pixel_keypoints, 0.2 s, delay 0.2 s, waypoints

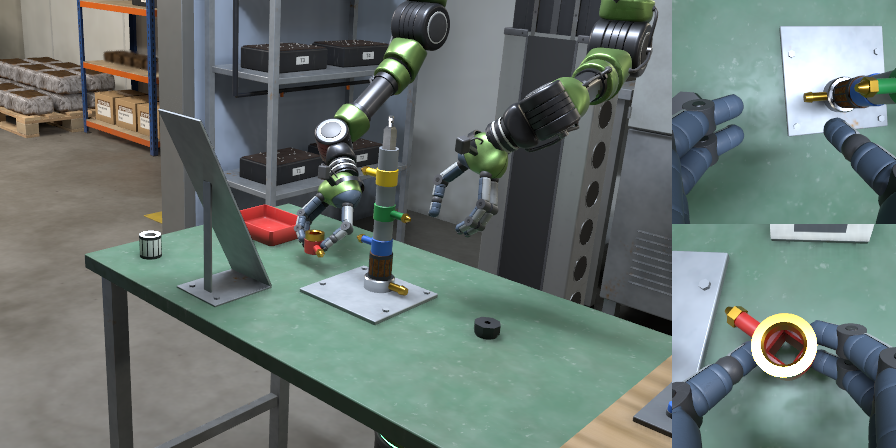R -39 33 1505, -42 85 -32, -83 -21 51, 31, tips 0 -23 145, 12 25 146, -12 25 147. L 194 -11 1296, -46 88 13, -59 -41 70, 56, tips 0 37 146, 12 -36 147, -12 -36 146. Base. Camera 563, 5 -95 -32

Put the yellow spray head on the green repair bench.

R505447501487527503472520498t500511497i500491498m500489497 L643357517590429519608451514t500499499i500501499m500500500 B500500500
